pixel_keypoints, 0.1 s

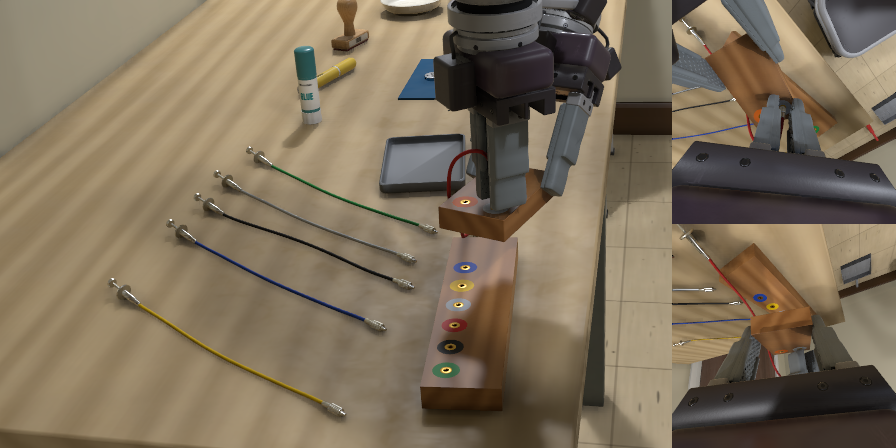R 155 -44 935, -28 96 -9, 82 19 -54, 59. L 132 -30 873, 10 89 44, 33 39 -86, 14. Camera 489, -10 -89 -44

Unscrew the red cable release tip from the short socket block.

R714225500644412496714430504 L657229499667460494659429503
